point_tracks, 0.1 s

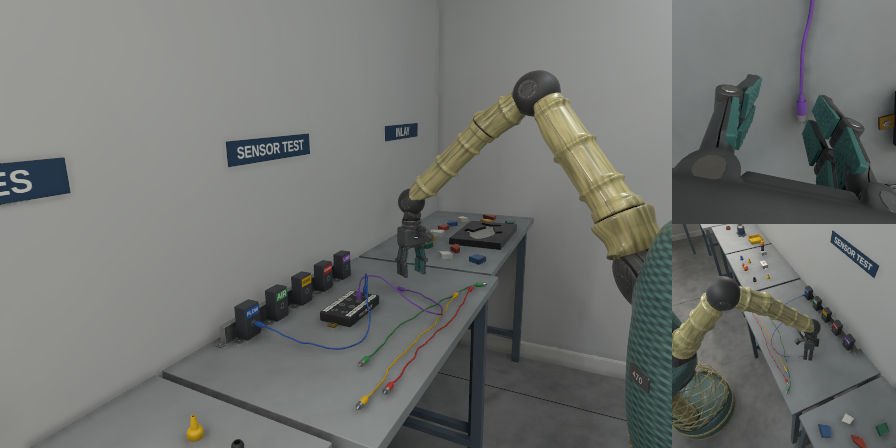R 252 152 1549, 4 97 24, -91 13 -39, 56. Base. Camera 590, -4 -97 -23
0: (410.4, 233.7, 1.520)
1: (419.9, 266.5, 1.563)
2: (400.6, 270.3, 1.534)
base: (0.000, 0.000, 0.000)

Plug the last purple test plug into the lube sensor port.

0: (407.8, 233.7, 1.521)
1: (416.3, 266.0, 1.569)
2: (398.9, 270.7, 1.530)
